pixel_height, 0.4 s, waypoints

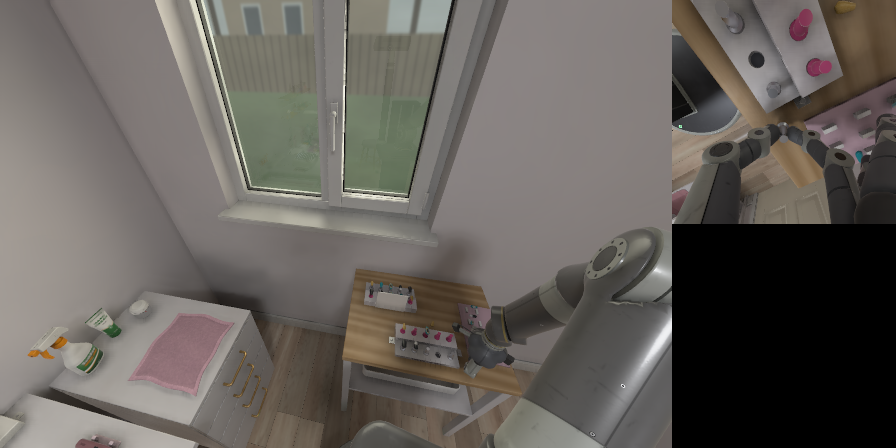R 463 844 312, 4 100 5, 68 -6 73, 7, tips 0 -17 176, 30 119 161, 0 13 178, -30 119 162. Base. Camera 890, 0 62 79, 100 0 0

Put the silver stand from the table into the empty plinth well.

R460359074504518495493t500514495i500487509m500481490r500487508 B500500500
